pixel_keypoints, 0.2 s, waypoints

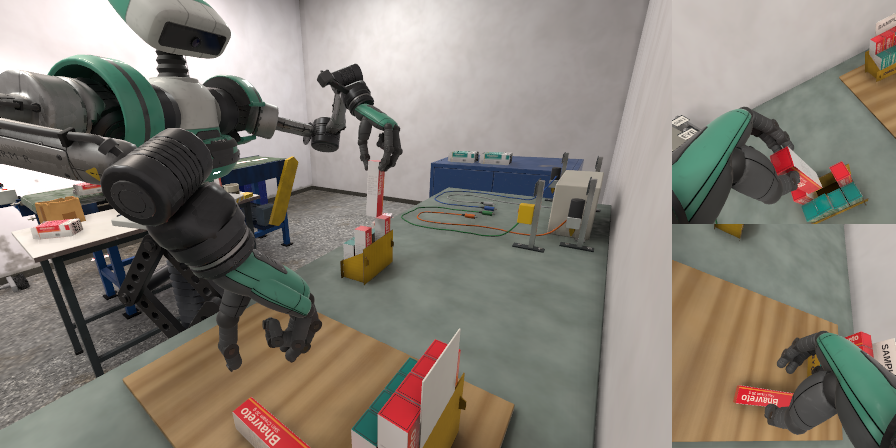R -82 143 363, -16 95 26, 85 0 53, 48, tips 15 16 124, 24 78 125, 7 79 125, -10 40 66, -22 39 59. L 88 -131 711, -5 99 15, -80 -13 58, 23, tips 15 -27 124, 23 -65 125, 6 -65 125, -10 -43 56, -22 -42 51. Base. Camera 376, -5 -94 -33

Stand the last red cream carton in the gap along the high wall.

R417577433400750445449704469t500500500i500500500r500500499l500500500 L543325500533410494545410506t501490497i500504499m500505499r500500500l501501501 B500500500
